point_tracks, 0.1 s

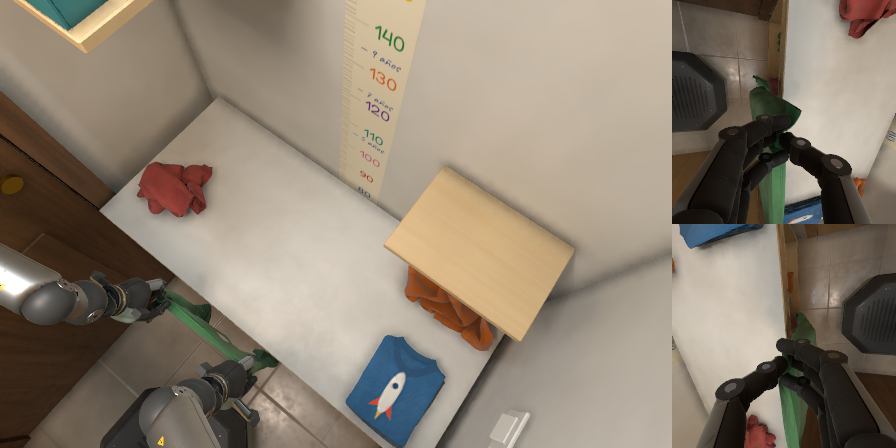R -195 320 925, 17 13 98, -59 81 0, 0, tips 0 -4 142, 23 1 144, 0 12 148, -23 1 144. L -404 168 981, 17 13 98, 60 -80 0, 0, tips 0 4 142, 23 -2 144, 0 -14 148, -23 0 143. Base. Camera 1176, 1 -35 -94
0: (220.4, 385.0, 0.808)
1: (247.1, 367.7, 0.925)
2: (241.6, 375.2, 0.925)
3: (0.000, -0.004, 0.142)
4: (0.023, 0.001, 0.144)
5: (0.000, 0.012, 0.148)
6: (-0.023, 0.001, 0.144)
10: (123.9, 298.7, 0.864)
11: (160.9, 293.0, 0.981)
12: (155.6, 300.1, 0.981)
13: (0.000, 0.004, 0.142)
14: (0.023, -0.002, 0.144)
15: (0.000, -0.014, 0.148)
16: (-0.023, 0.000, 0.143)
base: (0.000, 0.000, 0.000)

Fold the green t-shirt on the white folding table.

0: (226.6, 383.8, 0.845)
1: (250.6, 368.6, 0.963)
2: (245.2, 375.8, 0.962)
3: (0.000, 0.002, 0.139)
5: (0.000, 0.001, 0.144)
6: (-0.023, 0.000, 0.144)
10: (133.7, 300.5, 0.902)
11: (167.4, 296.2, 1.019)
12: (162.1, 303.1, 1.018)
13: (0.000, -0.002, 0.139)
15: (0.000, -0.002, 0.144)
16: (-0.023, -0.001, 0.144)
